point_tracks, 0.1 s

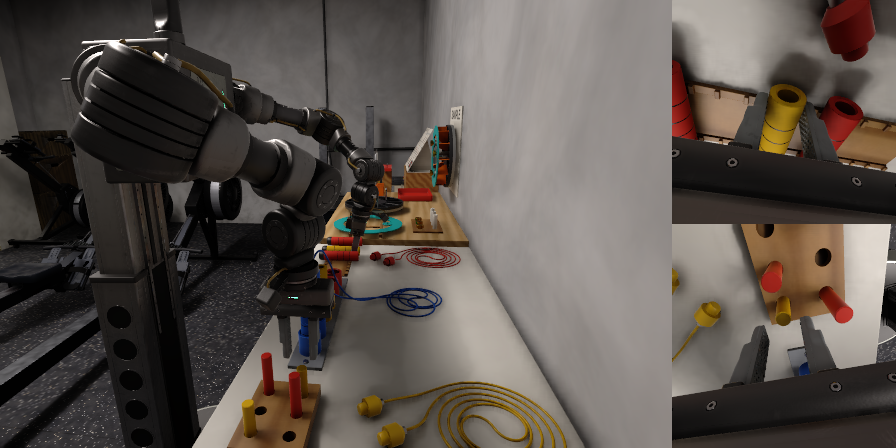R -59 208 632, 2 96 27, -99 -2 14, 33. L 67 93 1360, -15 95 28, -15 26 -95, 33. Base. Camera 474, -2 -96 -26
0: (296.0, 281.9, 0.600)
1: (315.3, 349.9, 0.628)
2: (283.9, 347.8, 0.636)
10: (359.5, 216.9, 1.326)
11: (353.2, 251.5, 1.335)
12: (354.6, 246.7, 1.385)
base: (0.000, 0.000, 0.000)

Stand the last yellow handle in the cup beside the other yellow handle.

10: (359.5, 215.5, 1.325)
11: (353.2, 250.0, 1.336)
12: (354.6, 245.6, 1.381)
